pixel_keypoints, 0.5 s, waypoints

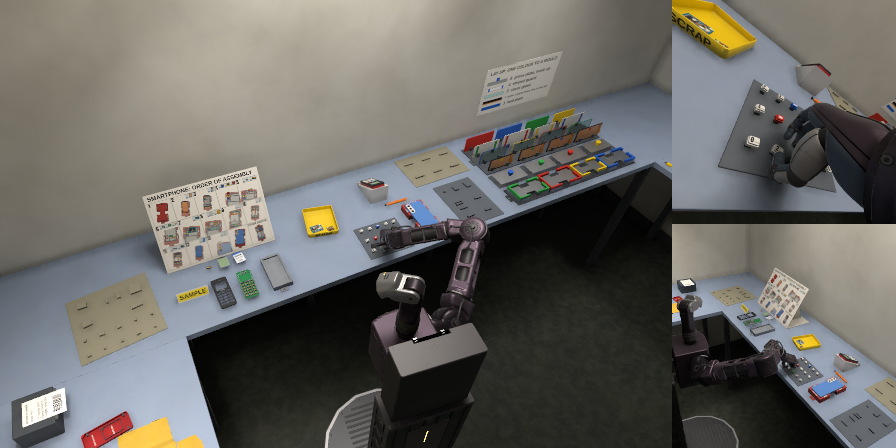R 180 87 1923, -7 63 78, -8 -78 62, 12, tips 15 22 91, 15 57 91, 6 37 62, -8 33 55, -18 33 49. Base. Camera 2276, 1 -70 -72

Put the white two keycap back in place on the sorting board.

R551493484548531480546514488t498482507i498520509m500500500r500500499l500500500 B499501499
